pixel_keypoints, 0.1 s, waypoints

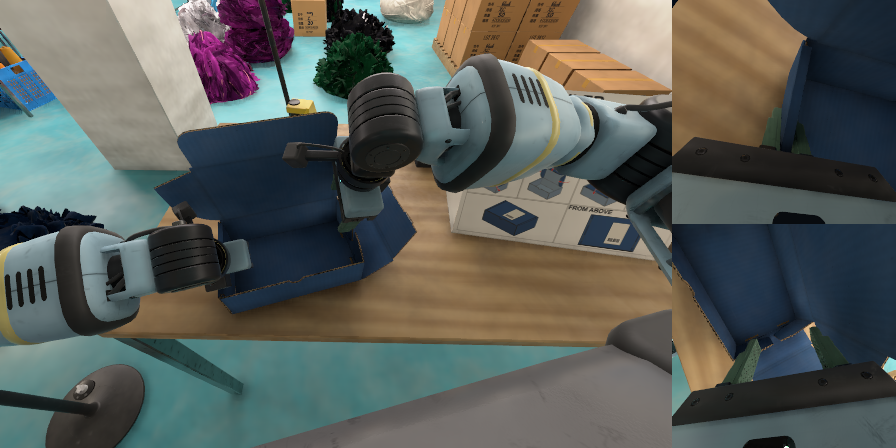R 9 -32 454, -18 32 93, -16 -94 29, 70. L -213 80 518, -15 18 97, 96 -22 19, 9. Base. Head -13 50. Camera 470, 0 -64 -76

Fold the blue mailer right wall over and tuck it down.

R499370534483459533481395521 L378563532401561524389566526 B500500500 E499500
